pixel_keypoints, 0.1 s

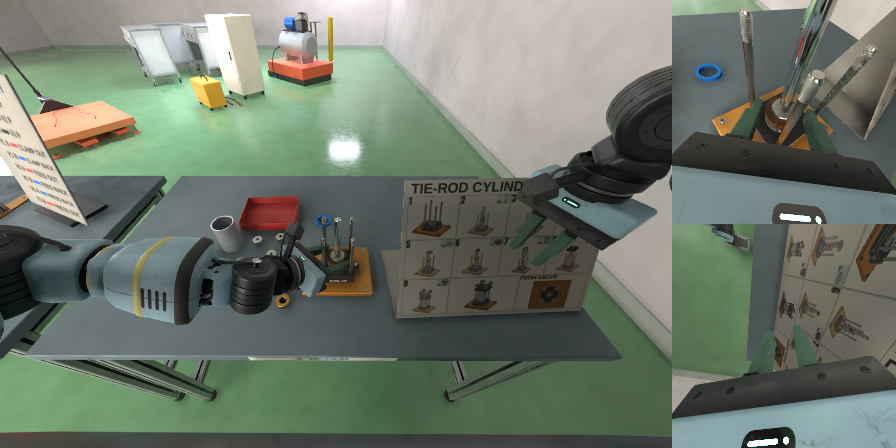R 311 41 359, -1 70 71, -43 -65 63, 26. L -6 78 530, 63 -10 77, 70 51 -50, 57. Base. Head 0 45. Camera 503, 0 -71 -71

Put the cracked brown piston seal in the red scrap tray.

R752446499 L461565515510561511488532511 B500500500
